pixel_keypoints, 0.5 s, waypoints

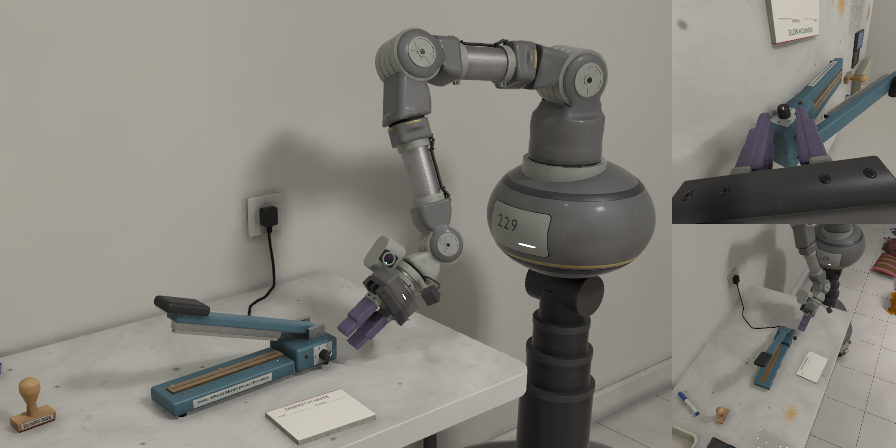R 27 190 1553, -71 68 -20, -46 -66 -60, 28. Camera 706, 0 -95 -30

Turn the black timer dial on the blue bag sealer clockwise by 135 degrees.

R563536463544637502503608470
